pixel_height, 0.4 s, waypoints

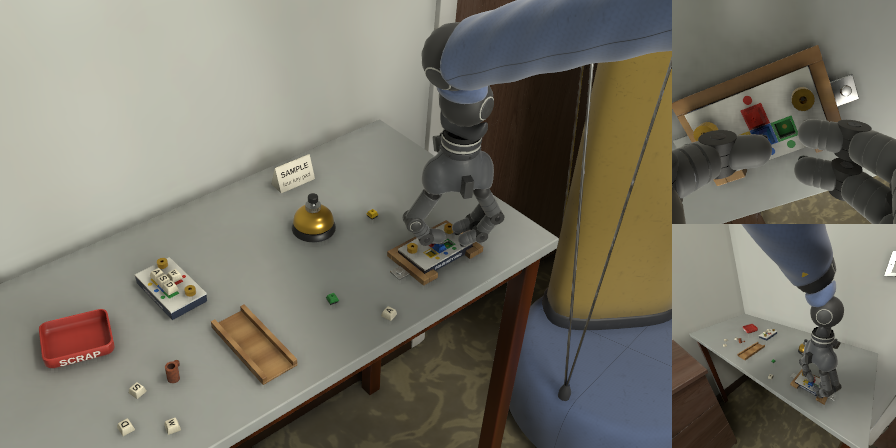R 184 884 1026, 0 100 0, 97 0 23, 17, tips 0 -21 158, 15 19 160, -15 19 160. Camera 919, 0 64 77, 100 0 0

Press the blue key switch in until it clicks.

R449242025500500500499t500500500i500500500m500500500
